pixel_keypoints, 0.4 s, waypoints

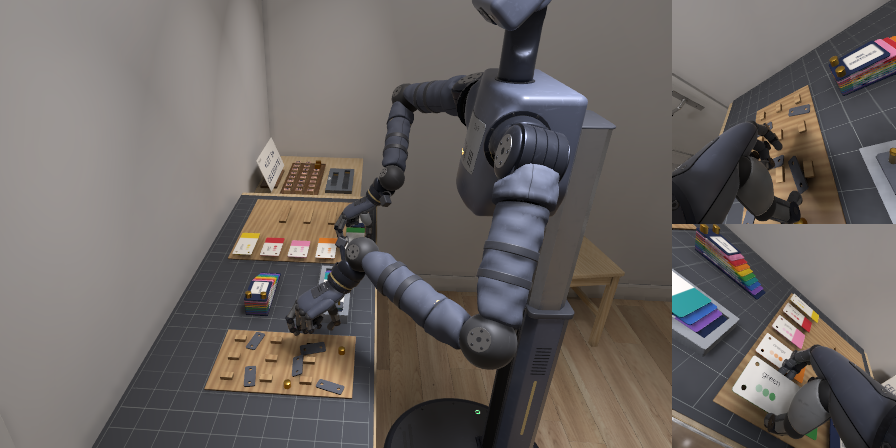R 56 43 1504, 0 88 47, -100 -3 6, 55, tips 15 11 125, 24 80 126, 7 81 125, -10 41 60, -21 40 54. L -51 240 1116, 0 88 47, 97 -11 21, 41, tips 15 -8 117, 15 -85 118, 6 -43 74, -10 -40 66, -21 -39 59. Base. Camera 802, 0 -88 -47

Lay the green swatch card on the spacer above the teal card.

R518466495526519495507518495t500505500i499498500m500498500r500500500l500500500 L475596496490658496460665495t500500500m500500500r500500500l500500500 B500500500
